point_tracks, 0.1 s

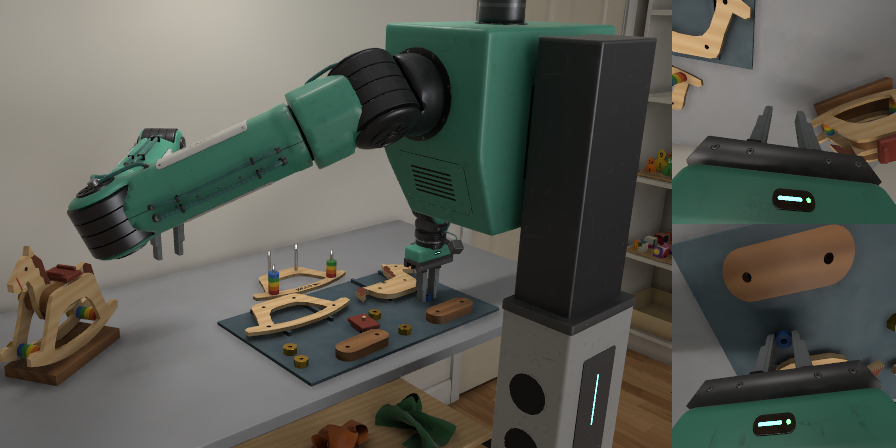R 204 159 1644, -2 95 31, -77 18 -61, 24. L -331 53 1436, -1 95 31, -77 19 -61, 34. Base. Camera 673, 2 -95 -31
0: (428.8, 243.2, 1.607)
1: (432.2, 291.0, 1.658)
2: (418.9, 295.6, 1.631)
10: (163.5, 191.2, 1.399)
11: (154.7, 252.8, 1.420)
12: (179.7, 247.0, 1.453)
base: (0.000, 0.000, 0.000)

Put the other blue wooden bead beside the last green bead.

0: (429.0, 240.8, 1.605)
1: (430.9, 289.2, 1.653)
2: (420.4, 292.8, 1.632)
